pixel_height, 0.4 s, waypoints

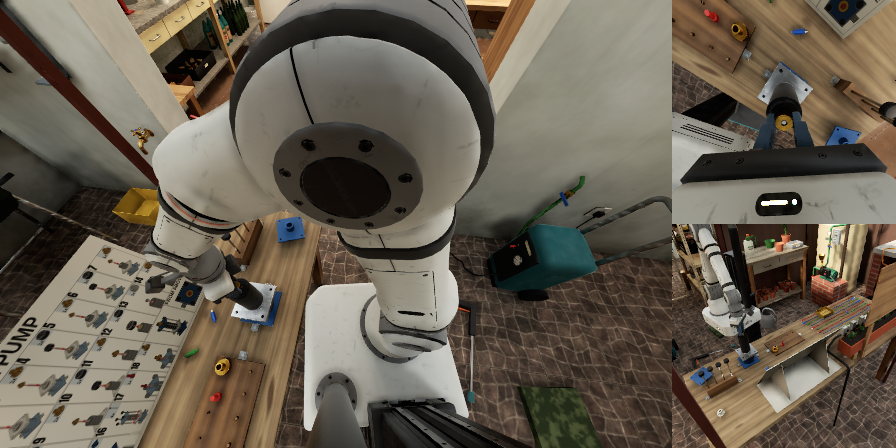R -250 546 154, 0 100 -1, -53 1 85, 23. Base. Camera 788, 0 85 52, 100 0 0

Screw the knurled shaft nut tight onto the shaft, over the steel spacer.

R233285242500565500492
